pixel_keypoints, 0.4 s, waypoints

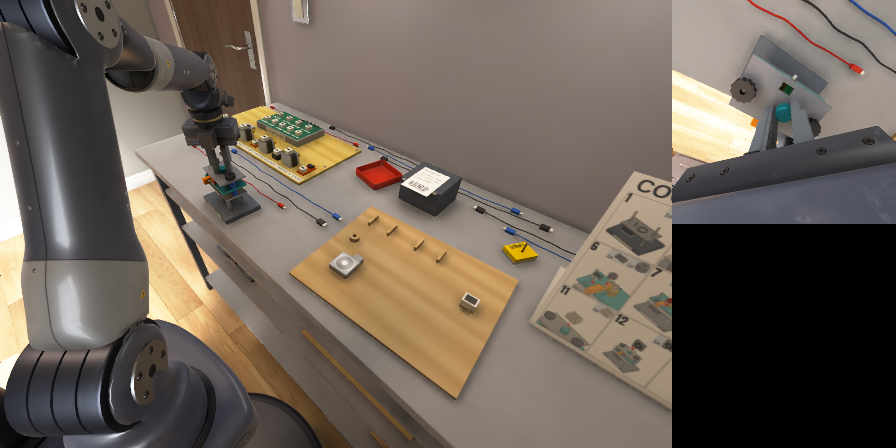R -281 -138 758, 0 74 68, 100 -1 1, 19. Base. Camera 522, 0 -74 -67

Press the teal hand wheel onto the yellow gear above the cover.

R374349503383419502391418501 B500500500
